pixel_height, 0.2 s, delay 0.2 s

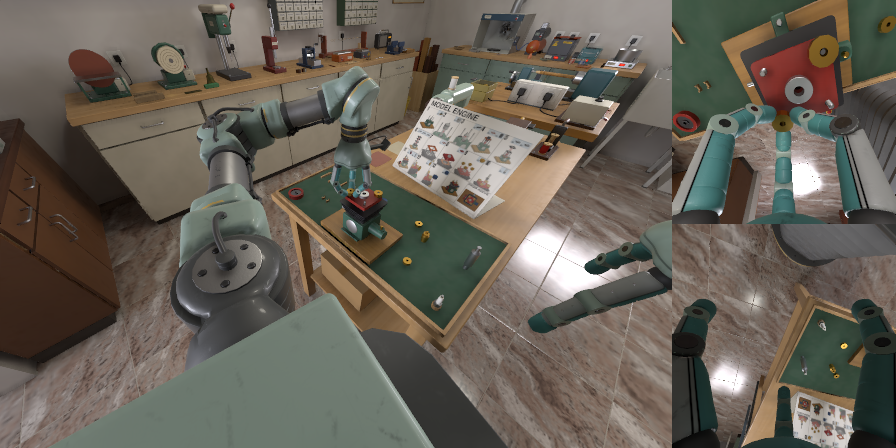R 308 251 100, 0 100 0, -52 0 85, 142, tips 0 -82 147, 71 41 147, -71 41 147. L 41 370 503, 1 100 0, 79 0 -61, 18, tips 0 16 146, 16 -9 146, -15 -9 145. Base. Head 59 45. Camera 543, 0 70 71, 100 0 0

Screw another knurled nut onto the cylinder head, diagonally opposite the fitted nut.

R614320292 L350190172500614501485t499490495i487509493m512504494 B500500500
